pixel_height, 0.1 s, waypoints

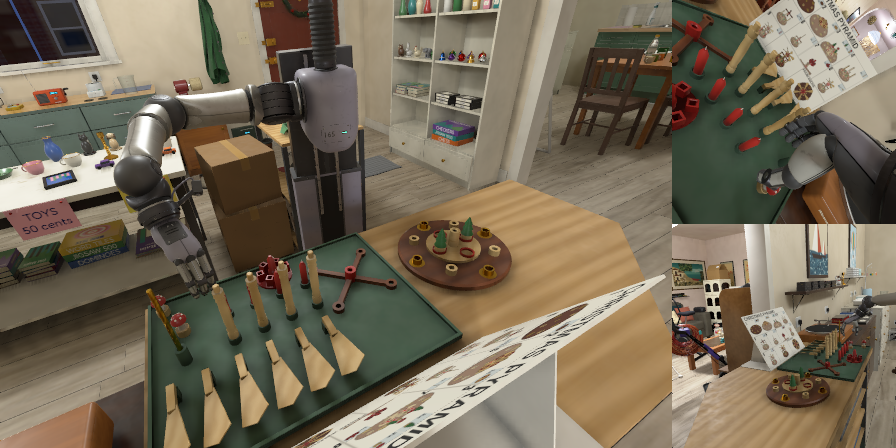R -271 375 429, 0 100 1, 67 0 -74, 54, tips 12 6 104, 18 72 106, 3 73 105, -11 73 103. Base. Camera 485, -4 54 84, 100 7 0

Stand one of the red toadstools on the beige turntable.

R173306075499500501501t500500500i500500500m500501500r500499500 B500500500
